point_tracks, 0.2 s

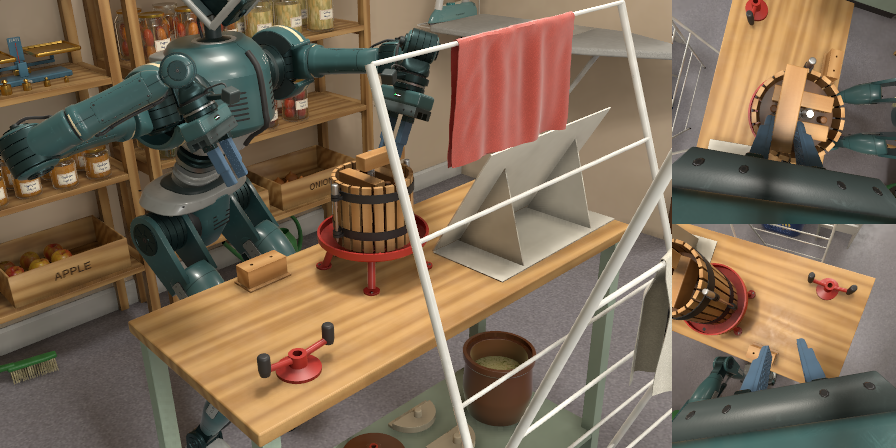R -184 -90 1369, 44 86 26, -30 42 -86, 36. L 108 -148 1498, -28 95 15, -65 -30 70, 27. Base. Camera 768, -5 -91 -42
0: (201.9, 114.6, 1.337)
1: (240.4, 168.2, 1.393)
2: (227.5, 179.3, 1.345)
10: (406.8, 90.0, 1.480)
11: (381.1, 146.1, 1.515)
12: (397.5, 151.5, 1.481)
base: (0.000, 0.000, 0.000)

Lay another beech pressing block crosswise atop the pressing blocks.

0: (202.0, 114.5, 1.337)
1: (240.5, 168.2, 1.393)
2: (227.5, 179.3, 1.345)
10: (405.9, 97.0, 1.489)
11: (385.0, 154.2, 1.514)
12: (392.0, 156.6, 1.500)
